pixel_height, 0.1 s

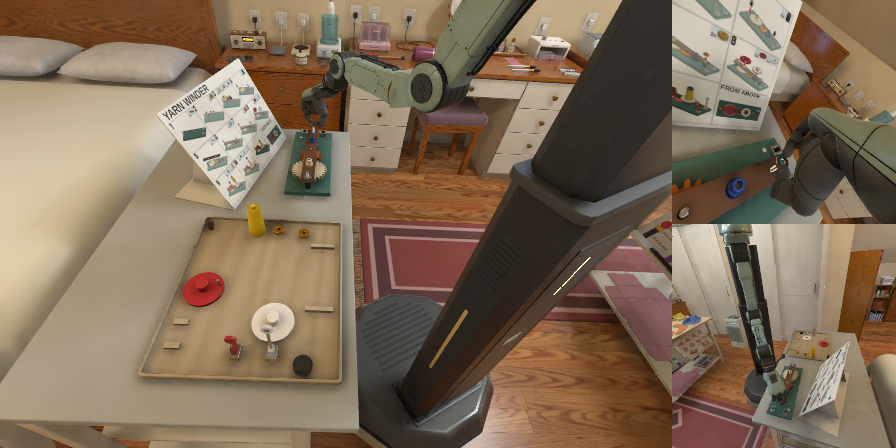R -51 547 1048, -1 100 1, -62 -1 78, 7, tips 22 37 129, 24 73 131, 8 54 76, -14 51 68. Base. Camera 630, 4 70 71, 100 -5 0

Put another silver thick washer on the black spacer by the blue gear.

R313124080500500500493t501504498i500497498m500500500r500500500 B500500500
